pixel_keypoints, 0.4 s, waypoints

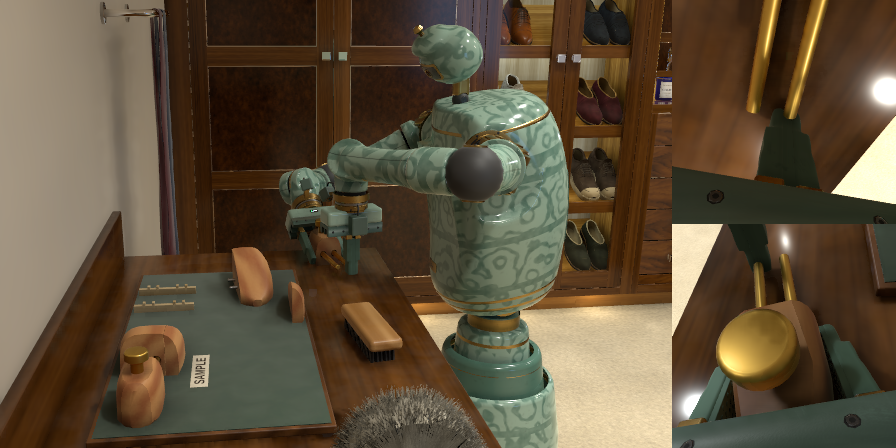R -19 65 1571, 31 72 -63, -93 10 -35, 55. L 30 85 1477, 1 96 27, 94 -10 33, 0. Base. Camera 499, 1 -96 -27

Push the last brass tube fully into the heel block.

R478487494509546491479551493 L515476497521563499509565498 B500499500
